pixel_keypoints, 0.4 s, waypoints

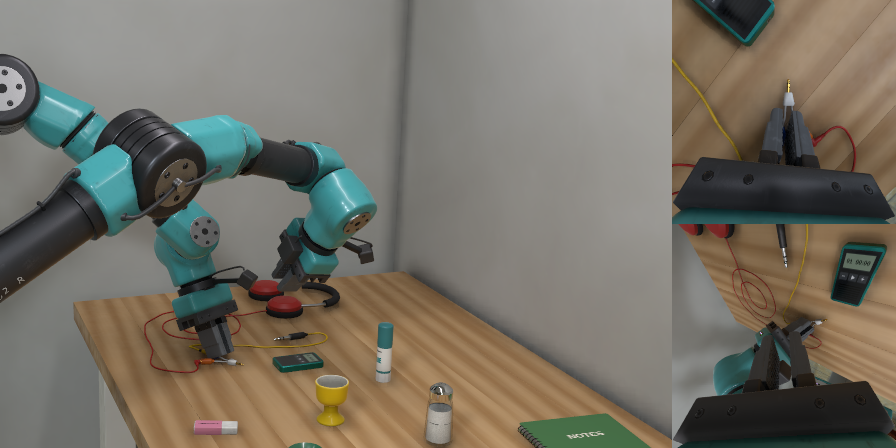R -81 90 1655, -50 64 59, 37 77 -53, 16. L -196 210 1683, 33 94 -3, -59 18 -79, 8. Camera 653, 4 -97 -25

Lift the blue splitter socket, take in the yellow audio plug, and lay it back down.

L360584500375690496392679503
